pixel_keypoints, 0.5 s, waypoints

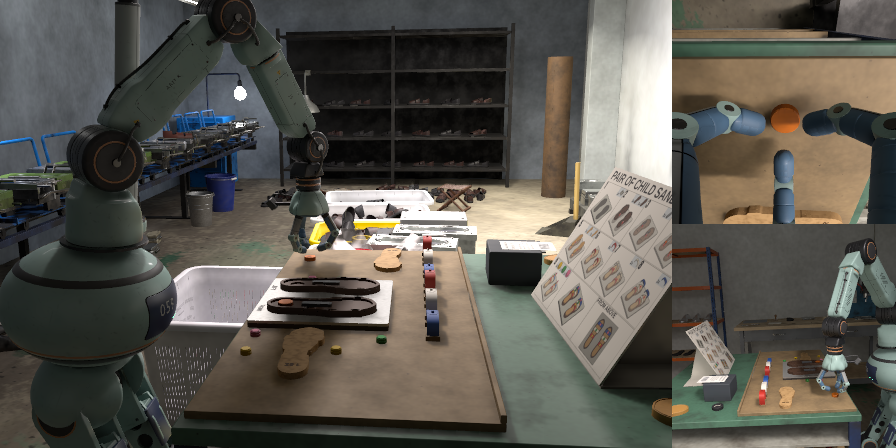R -62 64 1639, 2 98 21, 60 -18 78, 34, tips 0 -25 133, 22 13 133, -22 12 133. Base. Camera 1299, -1 -98 -21

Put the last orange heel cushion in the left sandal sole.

R472476503467552505479546501t500501499i501500500m500500500 B500500500
